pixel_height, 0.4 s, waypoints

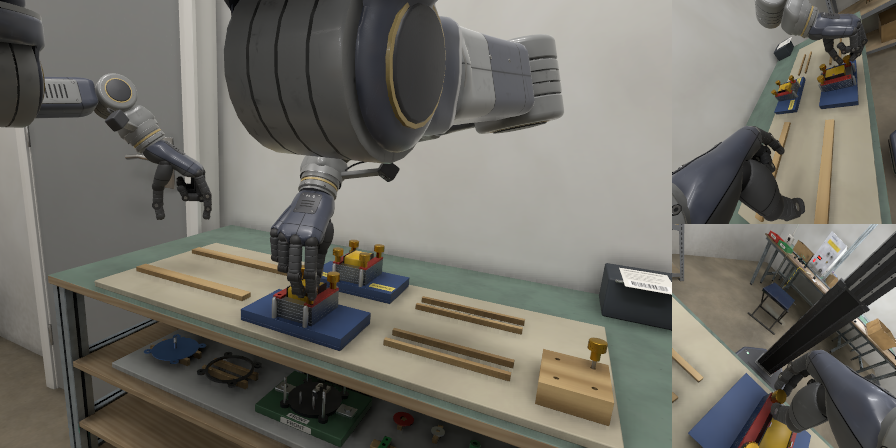R -28 238 604, -1 100 1, -32 0 -95, 15, tips 15 30 125, 24 61 125, 7 59 126, -10 41 66, -21 39 60. L -283 184 821, 0 100 0, -98 0 -21, 46, tips 15 -5 125, 15 -88 126, 7 -43 74, -10 -40 66, -22 -39 60. Base. Camera 329, 1 23 97, 100 -4 0

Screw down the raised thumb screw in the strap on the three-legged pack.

R309286090500515499485t503527491i498485496m499490495r500500496l501501496 L183212144500500500499t500500500i500500500m500500499r500500499l500500500 B500500500
